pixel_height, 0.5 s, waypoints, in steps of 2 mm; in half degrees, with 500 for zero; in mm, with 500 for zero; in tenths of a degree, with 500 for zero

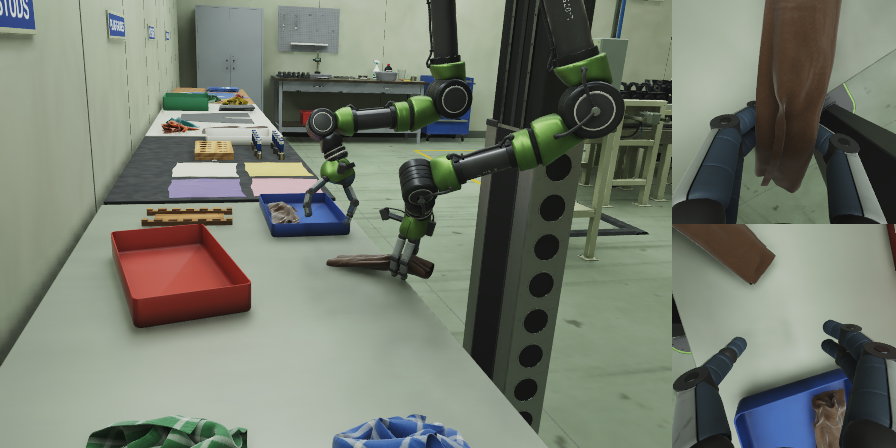R -5 409 1444, -18 91 -37, -96 -24 -12, 84, tips 0 -51 146, 12 50 147, -12 50 147. L 167 474 1244, -19 98 8, 47 2 88, 6, tips 0 12 146, 12 -12 147, -12 -10 147. Base. Camera 1316, 1 29 96, 100 -4 0

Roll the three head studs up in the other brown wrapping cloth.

R327215454500500500501t500500500i500500500m500500500 L392273422504530508497t500498499i500503499m500500500 B500500500
